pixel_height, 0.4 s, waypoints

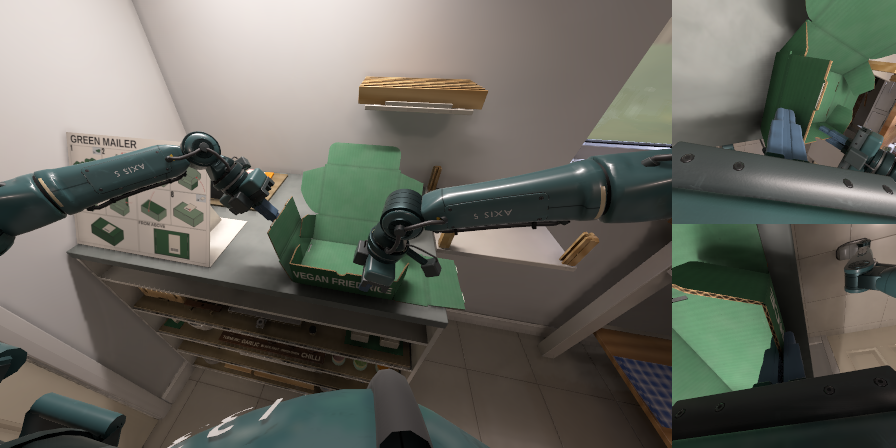R 62 413 297, -19 98 10, -21 6 -98, 2. L -135 339 423, 58 81 2, 81 -57 -16, 0. Base. Head 12 40. Camera 460, 0 64 77, 100 0 0

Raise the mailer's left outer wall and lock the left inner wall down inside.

R364286046515500496498 L264222106519481497500 B500500500
